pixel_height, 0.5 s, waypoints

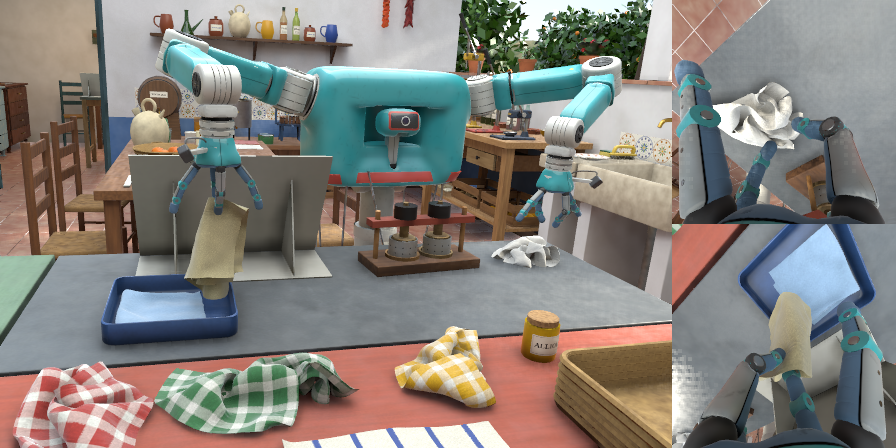R -203 251 1009, -1 100 1, -35 -1 94, 0, tips 0 -7 125, 76 0 122, 0 5 128, -75 0 122. L 530 335 1344, -1 100 3, 42 3 -90, 27, tips 0 20 123, 95 0 110, 0 -20 123, -96 0 109. Base. Camera 452, 1 26 96, 100 -4 0

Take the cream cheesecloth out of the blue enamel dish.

R297199212500508500500t500533472i500500500m500450451r500500500 L548219117500500500501t500501500i502500498m500500500r500500500
